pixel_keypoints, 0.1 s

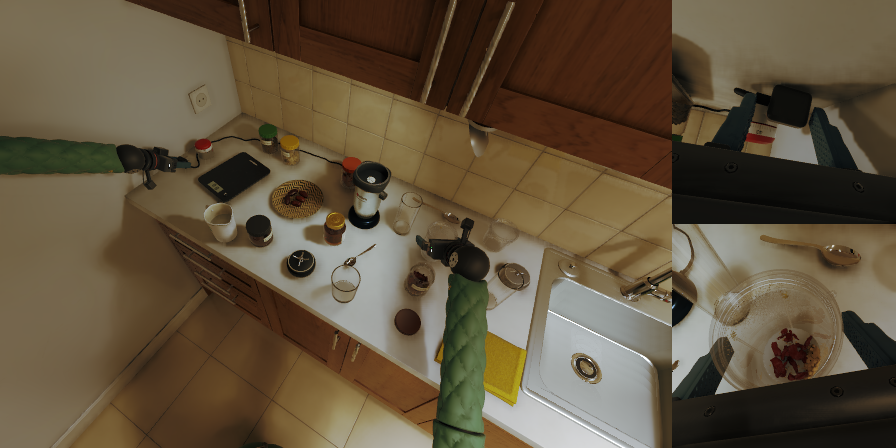R 312 49 931, -3 -22 97, 100 4 4, 110. L -583 -232 1141, 29 -15 95, -90 -36 22, 55. Base. Camera 832, 5 -60 -80

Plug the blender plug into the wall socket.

R616541500586521501615523499 L317404500341404496349408504 B500500500
